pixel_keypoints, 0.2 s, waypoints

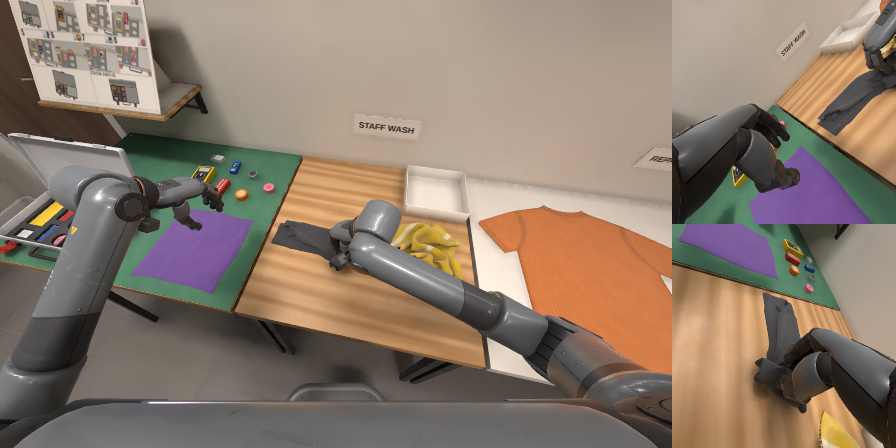R 23 82 665, 10 69 72, -59 -54 59, 0, tips 19 43 121, 25 60 125, 6 60 125, -13 53 121. L -306 -20 594, 4 53 85, -47 76 -45, 44, tips 16 -17 123, 26 -77 125, 6 -77 124, -15 -77 121. Base. Head 0 53. Camera 1435, 0 -61 -80

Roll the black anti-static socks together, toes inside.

R495489528507544507502538509t502523488i498481492m500489495r500501500 L341435501360503498381470503t500500500i500500500m500500500r500500500 B500500500
